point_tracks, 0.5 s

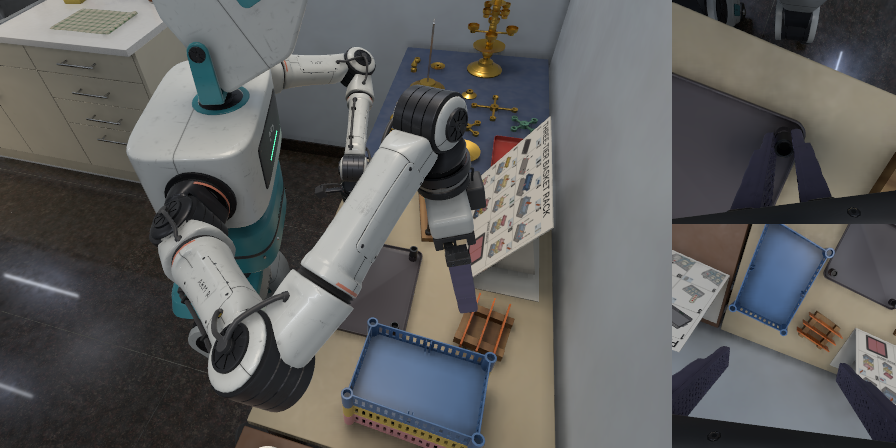R 178 57 643, 31 65 70, 3 -74 68, 128. L 57 45 1234, 6 68 73, -22 -71 67, 19. Base. Camera 969, -5 -68 -73
0: (446.8, 206.7, 0.560)
1: (467.0, 306.5, 0.593)
2: (450.4, 224.6, 0.693)
10: (354.3, 208.8, 1.147)
11: (353.6, 234.1, 1.248)
12: (357.1, 244.4, 1.221)
base: (0.000, 0.000, 0.000)

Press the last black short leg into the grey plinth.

0: (447.2, 206.7, 0.560)
1: (467.4, 306.5, 0.593)
2: (450.7, 224.6, 0.693)
10: (353.8, 211.3, 1.153)
11: (354.1, 238.6, 1.248)
12: (356.0, 244.0, 1.234)
